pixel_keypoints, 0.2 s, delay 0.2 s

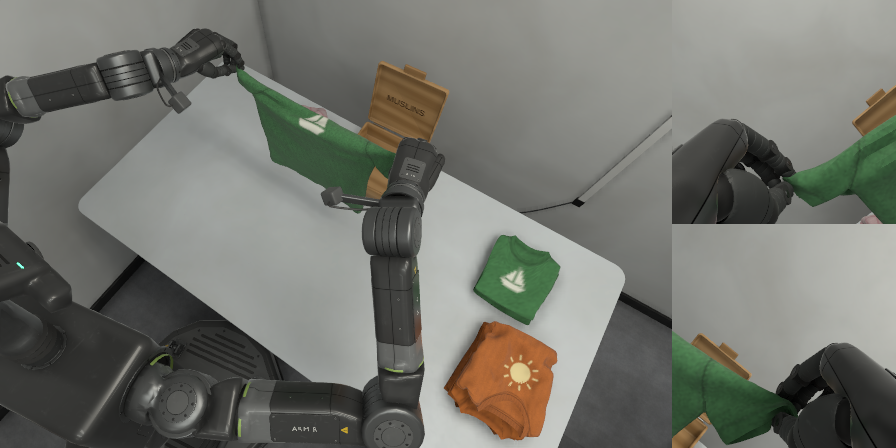R 130 -109 752, 18 -8 98, 30 -95 -14, 0, tips 15 45 122, 21 58 125, 4 56 124, -12 53 122, -28 55 109. L -210 -316 849, 35 2 94, -59 78 20, 0, tips 14 -50 120, 22 -59 126, 5 -54 124, -13 -52 122, -28 -54 110. Base. Camera 1072, -1 -41 -91

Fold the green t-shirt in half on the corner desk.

R583383570581400559584385559t503523488i499483494m501493497 L383225560415266552420255553t505482490i498519492m500505497r500500500l500500500 B500500500
